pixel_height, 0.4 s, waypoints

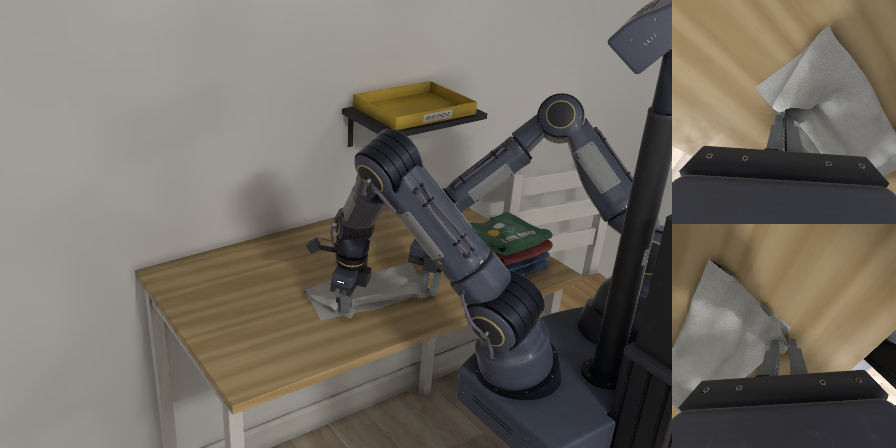R 237 962 1503, -5 100 9, 93 8 -36, 13. L 40 961 1423, -6 99 9, 36 -6 93, 2. Base. Camera 985, 1 47 88, 100 -2 0

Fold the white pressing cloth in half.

R431288023500500500515 L344307024500500500525
